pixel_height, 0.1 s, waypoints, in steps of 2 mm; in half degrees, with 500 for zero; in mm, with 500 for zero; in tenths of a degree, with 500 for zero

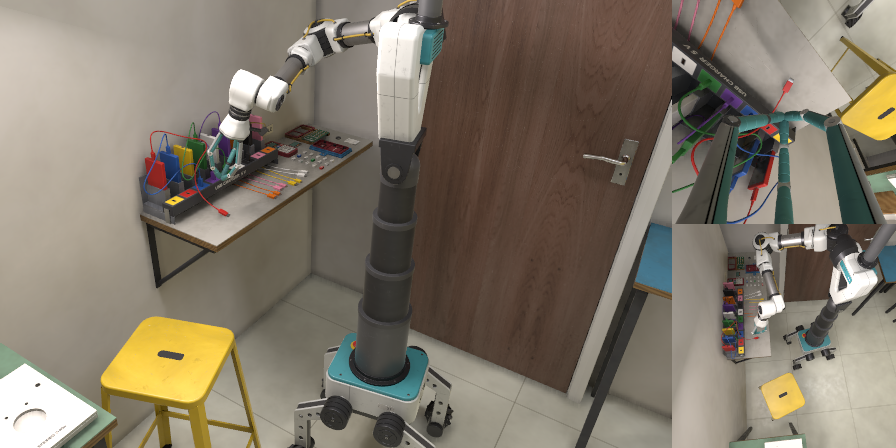R -305 772 1524, -29 95 8, -26 0 -96, 0, tips 0 -5 200, 5 3 200, -6 3 200. Base. Camera 1737, 2 52 85, 100 -4 0

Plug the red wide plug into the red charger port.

R216197440500500500514t500492500i507504499m495503499 B500500500
